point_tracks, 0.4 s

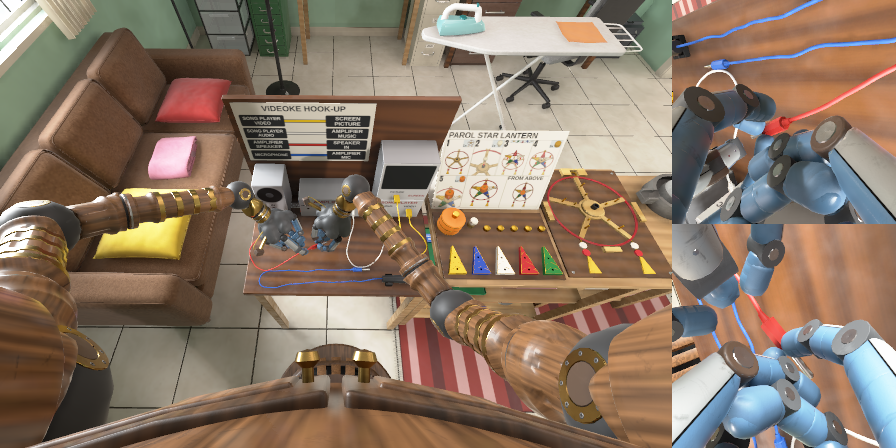R -60 68 1031, -41 60 69, 82 -9 57, 0, tips 0 22 143, 10 0 175, 0 -24 102, -10 0 175. L -117 79 1004, 58 57 58, -73 68 7, 0, tips 0 -22 146, 22 0 179, 0 25 102, -23 -1 179. Base. Head 0 60. Camera 1009, 0 -49 -87
0: (331.8, 221.7, 0.949)
1: (315.7, 242.5, 1.025)
2: (320.5, 241.8, 1.037)
3: (0.000, 0.022, 0.143)
4: (0.010, 0.000, 0.175)
5: (0.000, -0.024, 0.102)
6: (-0.010, 0.000, 0.175)
10: (277.0, 226.2, 0.934)
11: (299.1, 247.9, 1.004)
12: (303.3, 244.0, 1.003)
13: (0.000, -0.022, 0.146)
14: (0.022, 0.000, 0.179)
15: (0.000, 0.025, 0.102)
16: (-0.023, -0.001, 0.179)
base: (0.000, 0.000, 0.000)
head: (0.000, 1.050)

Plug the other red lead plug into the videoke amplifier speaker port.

0: (331.8, 221.7, 0.948)
1: (315.7, 242.5, 1.025)
2: (320.5, 241.8, 1.036)
3: (0.000, 0.028, 0.136)
4: (-0.006, 0.001, 0.164)
5: (0.000, -0.025, 0.110)
6: (0.006, 0.000, 0.164)
10: (285.2, 225.7, 0.961)
11: (305.8, 247.3, 1.030)
12: (310.0, 243.5, 1.029)
13: (0.000, -0.028, 0.139)
14: (0.022, -0.001, 0.179)
15: (0.000, 0.026, 0.111)
16: (-0.023, 0.000, 0.179)
head: (0.003, 1.050)
